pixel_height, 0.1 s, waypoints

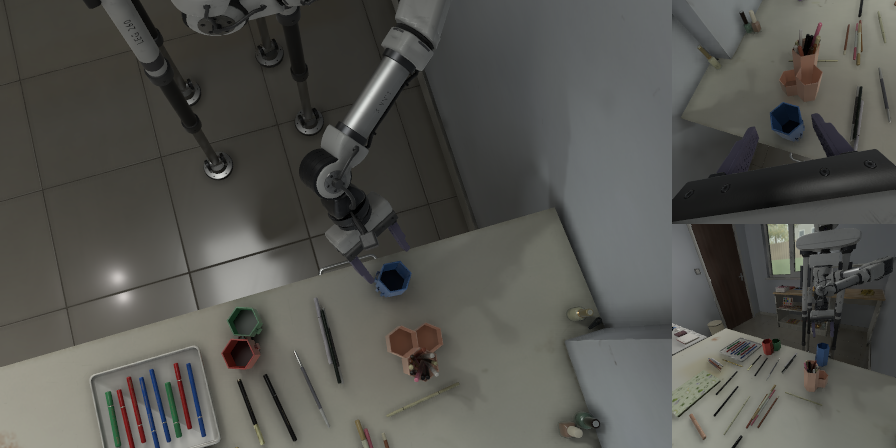R 76 1100 149, 46 74 -50, -74 0 -67, 75. Camera 1258, -1 98 19, 100 1 0

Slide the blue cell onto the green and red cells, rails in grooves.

R388266136
